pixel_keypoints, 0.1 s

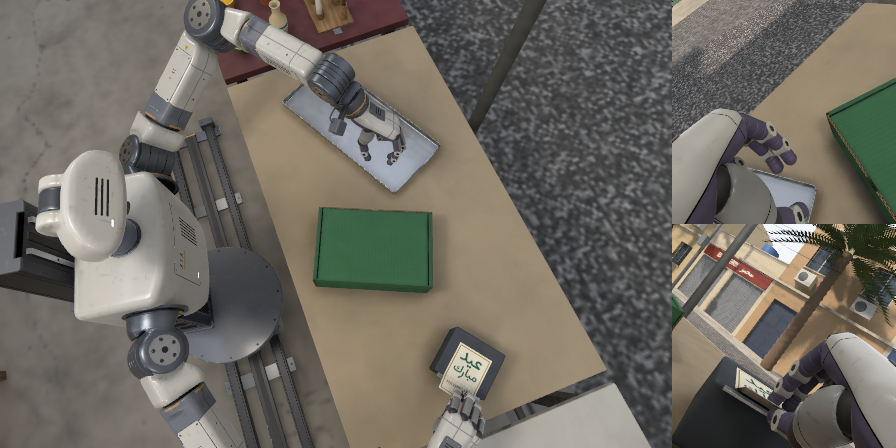R 256 360 857, 43 -38 82, 33 -78 -53, 0, tips 15 40 123, 21 53 125, 4 55 125, -12 52 122, -27 51 110. L 98 -152 922, 2 54 84, -100 -5 6, 35, tips 15 -22 124, 24 -71 125, 6 -72 126, -10 -40 66, -21 -39 59. Base. Camera 1029, -4 -32 -95

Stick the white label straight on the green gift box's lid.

R610826473620758474625750474t501507498i500495498m500499499r500498499l500500500 L546339499t501499499i500499500m500500500r501500500l500500500 B500500500
